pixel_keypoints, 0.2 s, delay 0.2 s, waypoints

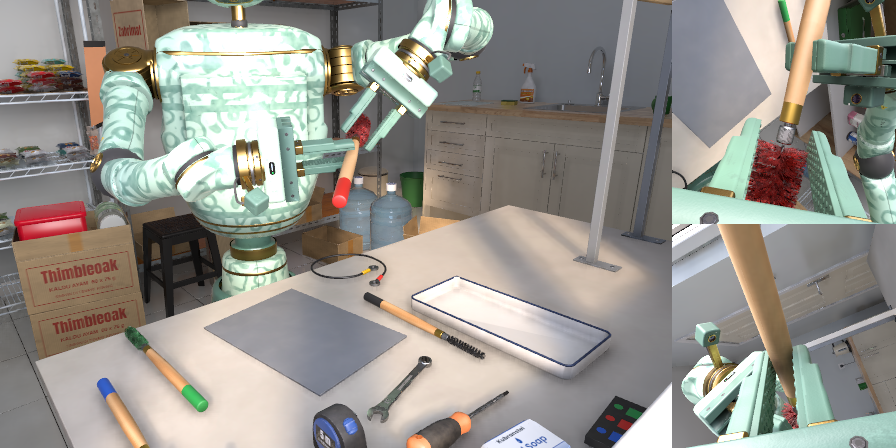R 14 -101 715, 99 -12 12, 5 86 51, 15. L 36 -138 768, -61 78 10, -78 -58 -25, 35. Base. Camera 462, -2 -95 -31

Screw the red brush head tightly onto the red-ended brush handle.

R426404497509383505509401494 L549249489504354504535371492 B500500500
